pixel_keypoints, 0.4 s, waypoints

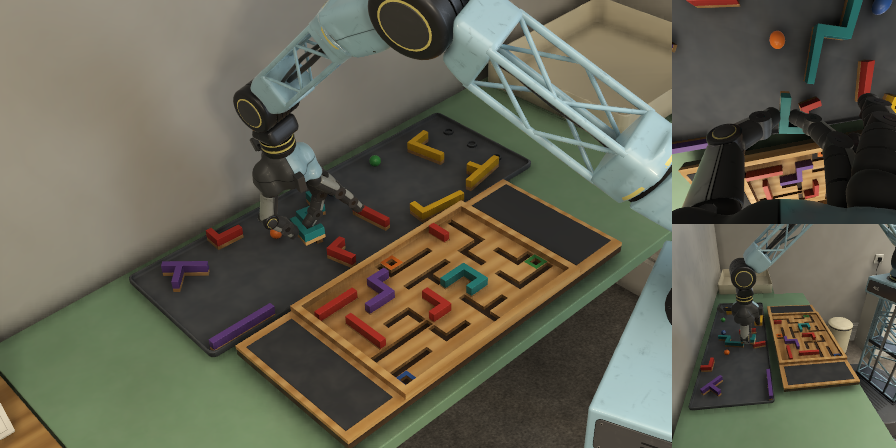R -67 -1 1861, 17 73 67, 84 -46 29, 9, tips 0 -16 176, 30 103 172, 0 16 178, -30 107 171. Base. Camera 1231, -7 -79 -61

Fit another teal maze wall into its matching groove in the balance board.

R519430485527506489536498487t500504498i500497501m500492497r500495502 B500500500
